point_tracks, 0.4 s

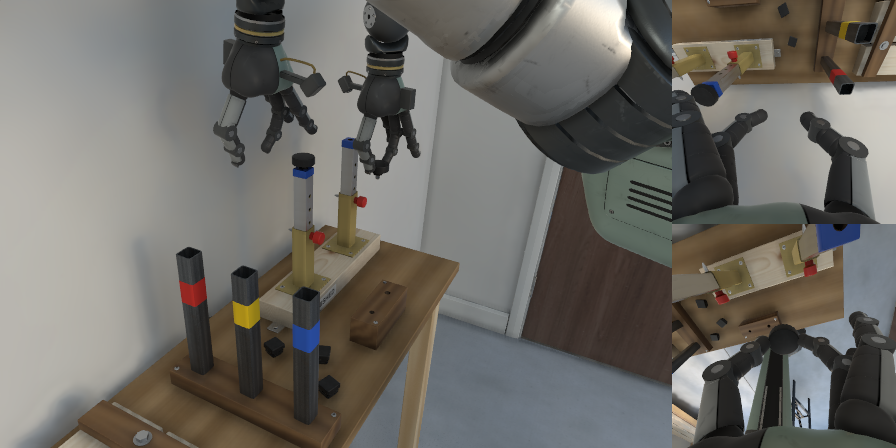R 74 -110 902, -3 88 47, 64 -34 68, 30, tips 0 -25 145, 23 79 145, 0 23 146, -23 84 143. L -113 -104 712, -14 81 58, -58 40 -70, 38, tips 0 28 145, 23 -99 132, 0 -27 146, -23 -100 131. Base. Camera 587, 3 -88 -47
0: (382.4, 89.6, 0.846)
1: (368.9, 163.0, 0.885)
2: (386.0, 155.5, 0.919)
3: (0.000, -0.025, 0.145)
4: (0.023, 0.079, 0.145)
5: (0.000, 0.023, 0.146)
6: (-0.023, 0.084, 0.143)
10: (256.7, 59.8, 0.643)
11: (237.0, 153.1, 0.691)
12: (266.6, 140.4, 0.732)
13: (0.000, 0.028, 0.145)
14: (0.023, -0.099, 0.132)
15: (0.000, -0.027, 0.146)
16: (-0.023, -0.100, 0.131)
base: (0.000, 0.000, 0.000)

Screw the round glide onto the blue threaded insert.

0: (364.8, 47.5, 0.879)
1: (356.5, 119.5, 0.922)
2: (366.2, 114.9, 0.949)
3: (0.000, -0.007, 0.139)
4: (0.023, 0.078, 0.145)
5: (0.000, -0.002, 0.137)
6: (-0.023, 0.089, 0.140)
10: (256.4, 59.8, 0.642)
11: (236.7, 153.2, 0.691)
12: (266.4, 140.3, 0.732)
13: (0.000, 0.029, 0.145)
14: (0.023, -0.103, 0.128)
16: (-0.023, -0.103, 0.129)
